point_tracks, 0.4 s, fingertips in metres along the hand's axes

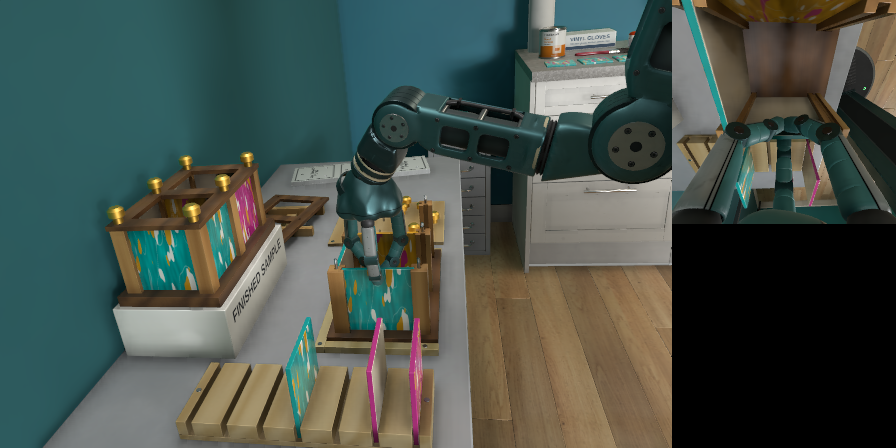R 63 70 832, 14 93 34, 76 12 -64, 2, tips 0 -7 151, 6 3 151, -13 7 153. Base. Camera 525, -11 -91 -40
0: (367.7, 193.7, 0.791)
1: (371.1, 268.3, 0.839)
2: (382.9, 270.9, 0.825)
3 thumb: (0.000, -0.007, 0.151)
4 index: (0.006, 0.003, 0.151)
5 middle: (-0.013, 0.007, 0.153)
base: (0.000, 0.000, 0.000)

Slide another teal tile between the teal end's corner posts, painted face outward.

0: (367.9, 194.4, 0.791)
1: (364.3, 267.4, 0.847)
2: (390.0, 273.2, 0.817)
3 thumb: (0.000, -0.024, 0.152)
4 index: (0.021, 0.012, 0.153)
5 middle: (-0.018, 0.010, 0.153)
